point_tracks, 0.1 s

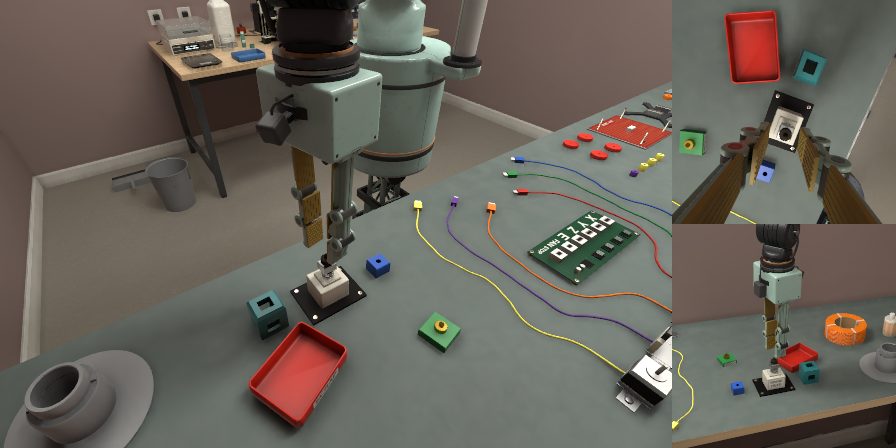R -17 22 513, 1 77 64, -71 -44 55, 40. Camera 487, -1 -77 -64
0: (320.6, 167.8, 0.437)
1: (337.9, 246.9, 0.497)
2: (310.2, 228.4, 0.530)

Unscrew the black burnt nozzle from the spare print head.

0: (321.4, 166.2, 0.440)
1: (334.8, 246.6, 0.498)
2: (314.9, 224.0, 0.537)
